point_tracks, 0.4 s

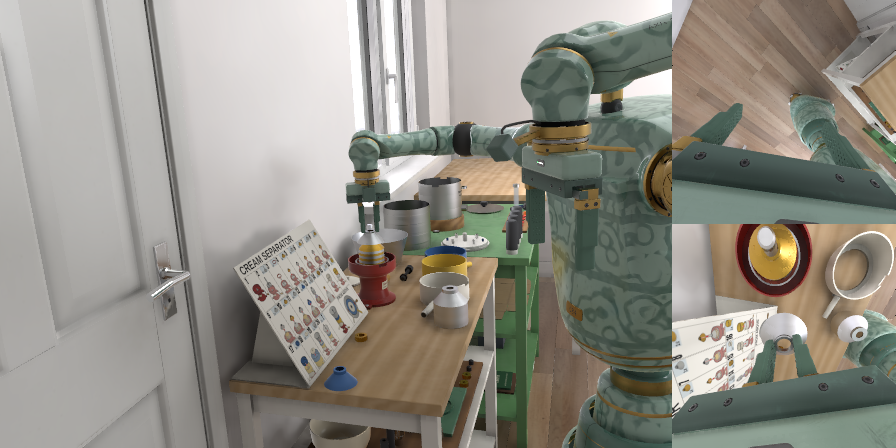R 89 10 1674, 7 97 23, 100 -8 2, 25. L 277 27 794, 8 97 24, -16 -23 96, 110. Base. Camera 662, -8 -97 -24
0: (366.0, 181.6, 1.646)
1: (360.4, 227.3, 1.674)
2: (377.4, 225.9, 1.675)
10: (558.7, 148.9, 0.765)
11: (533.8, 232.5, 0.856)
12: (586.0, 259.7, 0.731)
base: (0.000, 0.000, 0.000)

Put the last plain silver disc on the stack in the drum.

0: (364.6, 165.7, 1.730)
1: (363.9, 209.1, 1.759)
2: (371.1, 208.5, 1.759)
10: (558.6, 148.8, 0.765)
11: (533.8, 232.4, 0.856)
12: (586.0, 259.6, 0.731)
